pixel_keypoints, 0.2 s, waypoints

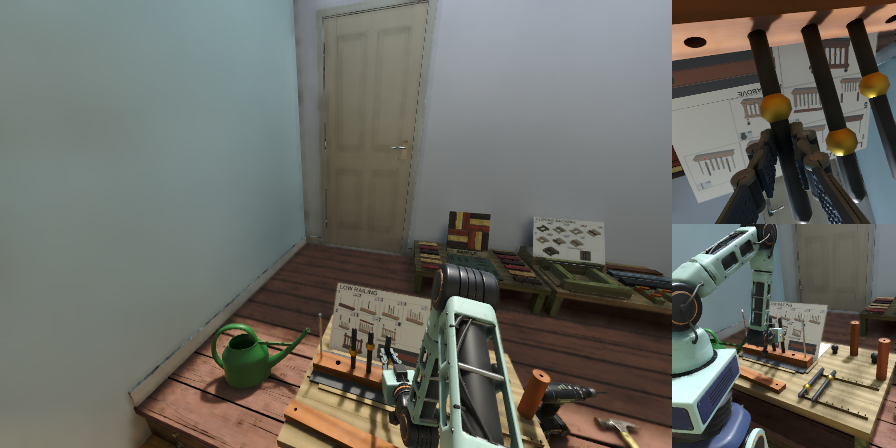R 181 458 784, -2 -1 100, -100 0 -2, 17. Base. Camera 1066, 0 -94 -34

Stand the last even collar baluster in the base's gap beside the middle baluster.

R560729501558693501542693500 B500500500
